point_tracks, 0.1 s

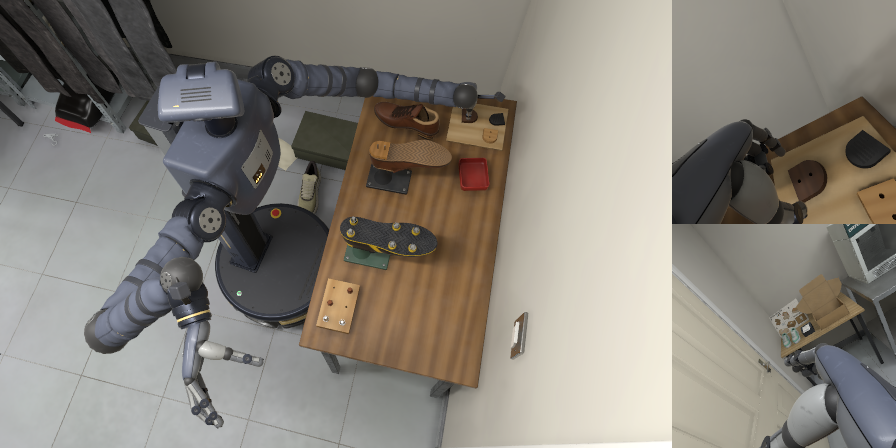R -171 287 909, 82 57 2, -55 80 -24, 96, tips 15 -12 123, 21 106 124, 4 106 125, -13 107 122, -28 104 102. L 448 -394 1774, 18 40 90, -15 91 -38, 40, tips 15 -9 124, 15 -84 125, 6 -44 74, -10 -40 66, -22 -39 60. Base. Camera 2378, -7 -39 -92
0: (178.2, 350.3, 0.906)
1: (255.6, 360.5, 0.922)
2: (215.6, 419.6, 0.895)
3: (0.015, -0.012, 0.123)
4: (0.021, 0.106, 0.124)
5: (0.004, 0.106, 0.125)
6: (-0.013, 0.107, 0.122)
7: (-0.028, 0.104, 0.102)
10: (469.8, 83.0, 1.667)
11: (467.8, 113.4, 1.763)
12: (468.7, 98.6, 1.785)
13: (0.015, -0.009, 0.124)
14: (0.015, -0.084, 0.125)
15: (0.006, -0.044, 0.074)
16: (-0.010, -0.040, 0.066)
17: (-0.022, -0.039, 0.060)
base: (0.000, 0.000, 0.000)

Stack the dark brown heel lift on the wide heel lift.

0: (178.1, 350.4, 0.906)
1: (255.5, 360.6, 0.922)
2: (215.5, 419.7, 0.895)
10: (469.9, 83.4, 1.677)
11: (468.2, 113.4, 1.773)
12: (468.6, 98.8, 1.796)
14: (0.015, -0.085, 0.125)
17: (-0.021, -0.039, 0.060)
